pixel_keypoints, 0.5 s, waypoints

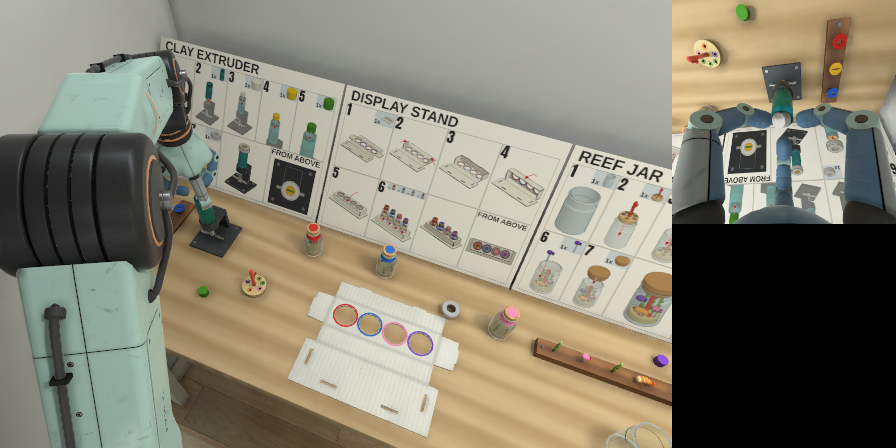R -257 -57 804, 0 57 82, -53 -70 48, 30, tips 0 -23 132, 20 11 133, -20 11 132. Base. Camera 755, 4 -61 -79

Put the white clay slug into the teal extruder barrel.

R350395484374459509350437487t500500500i500500500m500500500
